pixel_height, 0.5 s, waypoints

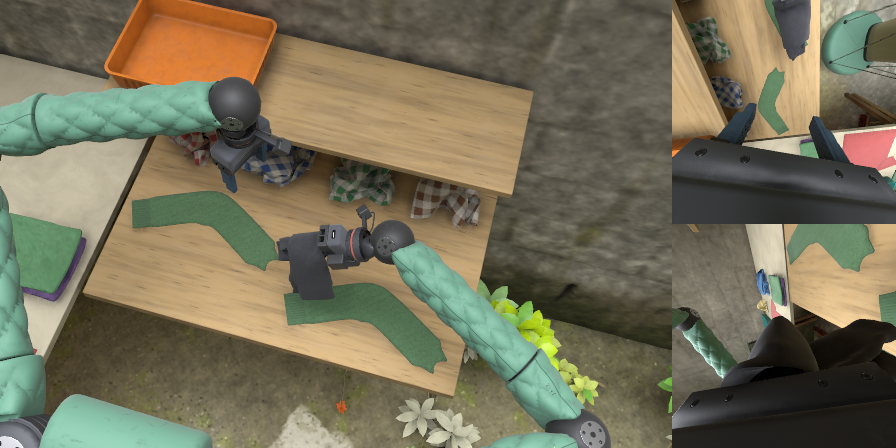R -71 1444 696, -91 40 12, 41 91 0, 5. L -162 1247 766, 0 100 0, -60 0 -80, 75. Base. Camera 1705, 0 89 46, 100 -1 0

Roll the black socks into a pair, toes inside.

R296250254458514499495 L246170458500499500500 B500500500
